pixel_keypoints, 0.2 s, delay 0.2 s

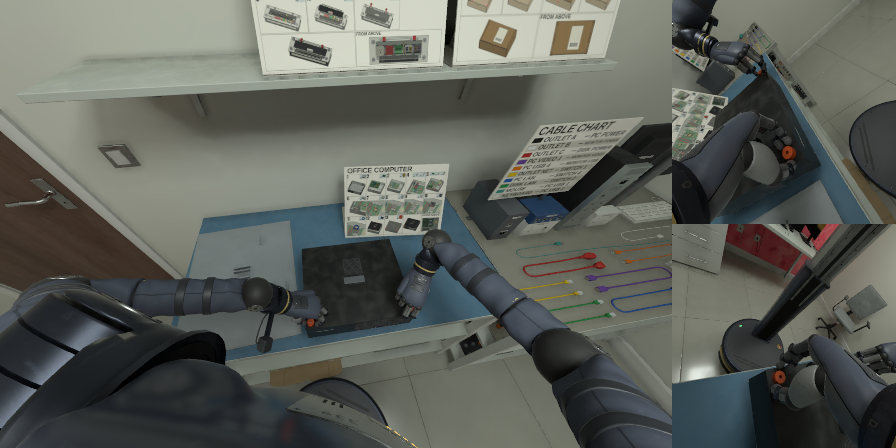R 226 250 679, 0 65 76, -50 66 -56, 24, tips 15 27 124, 24 66 125, 6 66 125, -10 40 66, -21 40 59. L -74 283 652, 0 65 76, -99 11 -9, 24, tips 15 -27 124, 24 -66 125, 6 -67 126, -10 -40 66, -21 -39 60. Base. Camera 787, 0 -65 -76

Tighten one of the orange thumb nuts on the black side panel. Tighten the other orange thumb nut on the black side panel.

R585597500575614496572629504t500505500i500495500m500495500r500500500l500500500 L470621498468645499480642497t500496501i500503501m500506500r500500500l500500500 B500500500
